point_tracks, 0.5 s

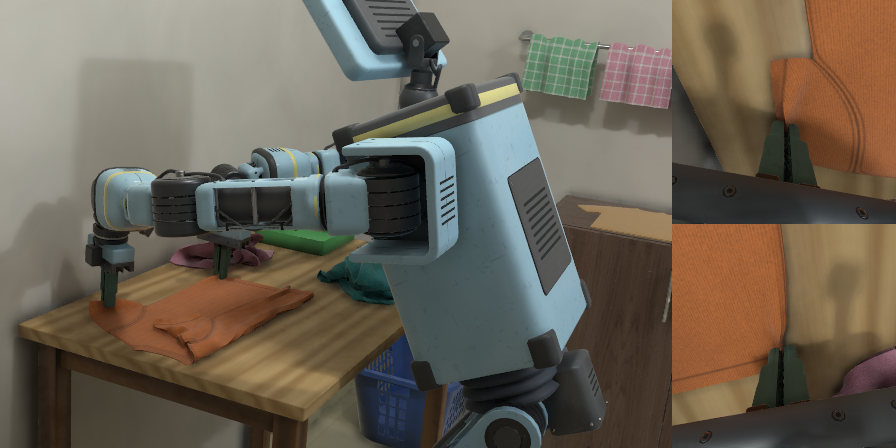R -256 108 2006, -12 95 28, -90 -22 38, 3. L -444 147 1760, -11 96 27, 62 28 -73, 4. Base. Camera 1461, 8 -96 -26
0: (224.2, 220.3, 1.973)
1: (224.1, 273.0, 2.002)
2: (215.2, 270.5, 2.011)
10: (110.1, 239.8, 1.728)
11: (110.0, 300.5, 1.751)
12: (104.7, 296.4, 1.769)
base: (0.000, 0.000, 0.000)

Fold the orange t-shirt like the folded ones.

0: (237.3, 215.4, 1.960)
1: (231.9, 267.5, 1.993)
2: (223.5, 264.2, 2.001)
10: (127.2, 225.2, 1.697)
11: (123.4, 285.7, 1.727)
12: (116.5, 281.6, 1.739)
